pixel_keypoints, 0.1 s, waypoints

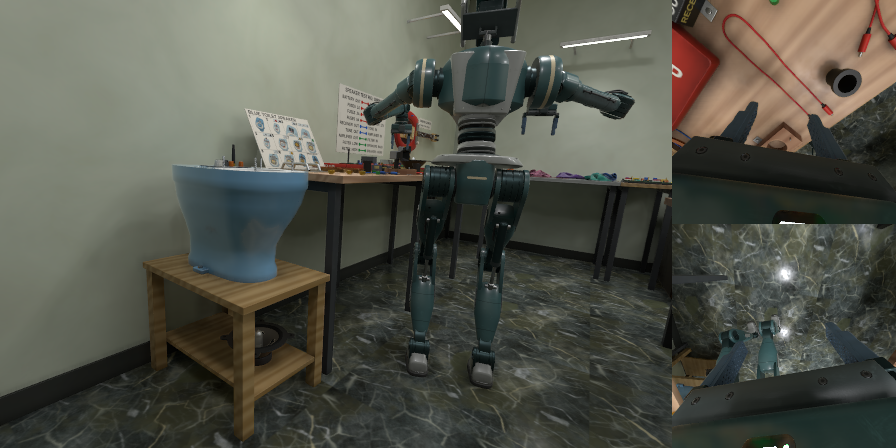R 912 -414 1526, -5 98 17, 96 10 -25, 110. L 353 -425 1867, -5 98 18, 99 7 -9, 71. Base. Camera 846, 5 -98 -18

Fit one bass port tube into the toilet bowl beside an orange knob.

R704321500684361500715363500 L564349500571383501554382499 B500500500
